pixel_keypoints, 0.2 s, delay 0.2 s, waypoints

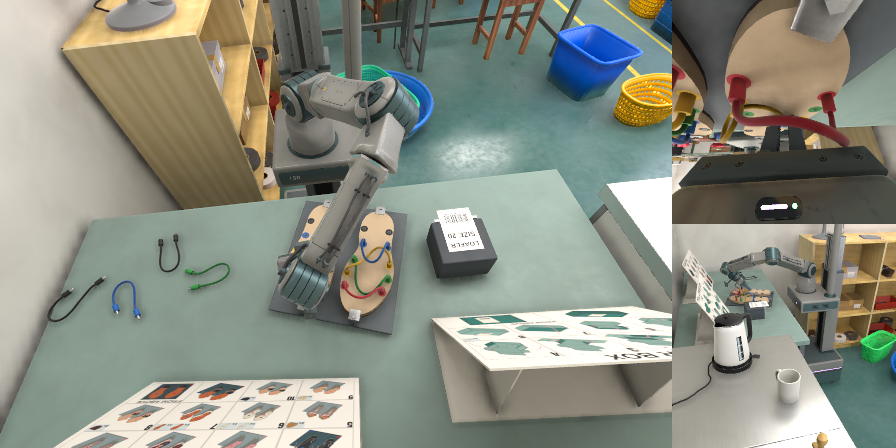R -68 69 774, -6 -15 99, -98 20 -3, 10. Camera 1516, -8 -57 -82

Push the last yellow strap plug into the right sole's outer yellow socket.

R470559482476538485467540485
